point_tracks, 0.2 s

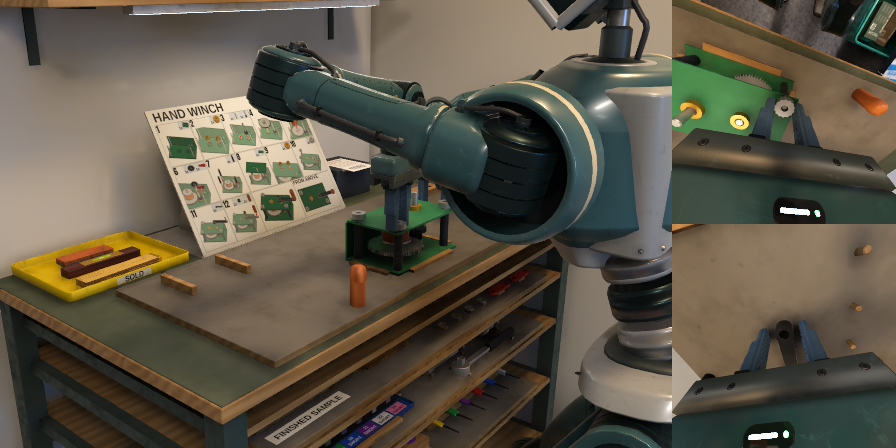R 212 -33 1553, 1 95 30, -78 -19 60, 41. L 106 -5 1233, 0 95 32, -57 26 -78, 26. Base. Camera 490, 0 -95 -32
0: (434.9, 153.5, 1.516)
1: (445.1, 210.3, 1.534)
2: (420.8, 205.4, 1.571)
10: (398.3, 151.9, 1.195)
11: (389.6, 223.6, 1.215)
12: (402.8, 216.9, 1.251)
base: (0.000, 0.000, 0.000)

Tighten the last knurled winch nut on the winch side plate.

0: (434.8, 155.3, 1.518)
1: (437.0, 210.5, 1.548)
2: (428.6, 208.8, 1.561)
10: (398.3, 152.0, 1.194)
11: (387.2, 225.0, 1.208)
12: (405.2, 216.3, 1.255)
